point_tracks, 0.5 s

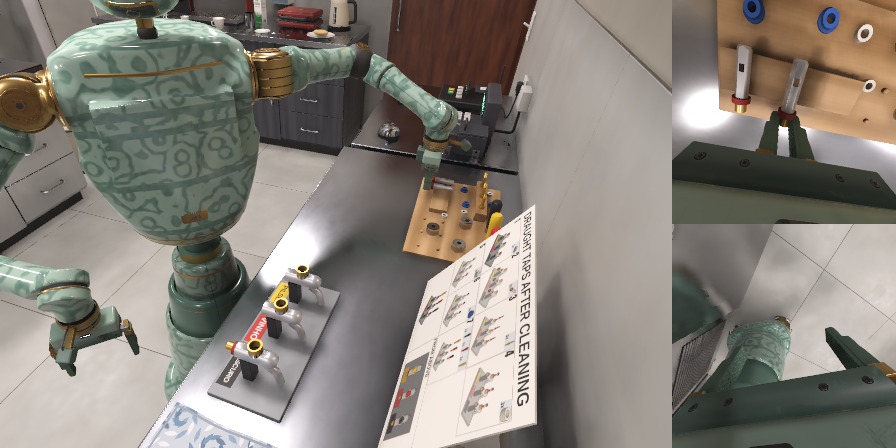R -487 282 821, -3 79 61, -90 25 -35, 110. L 274 -120 1171, -2 79 61, -31 58 -75, 14. Base. Camera 1561, 2 -79 -61
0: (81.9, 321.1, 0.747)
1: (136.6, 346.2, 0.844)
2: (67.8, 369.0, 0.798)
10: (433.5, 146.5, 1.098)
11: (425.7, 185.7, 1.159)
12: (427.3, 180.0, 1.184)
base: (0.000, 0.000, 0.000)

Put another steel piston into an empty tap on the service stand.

0: (81.8, 321.1, 0.747)
1: (136.6, 346.2, 0.844)
2: (67.7, 369.1, 0.798)
10: (434.2, 142.8, 1.090)
11: (426.4, 182.0, 1.153)
12: (427.7, 177.4, 1.174)
base: (0.000, 0.000, -0.001)
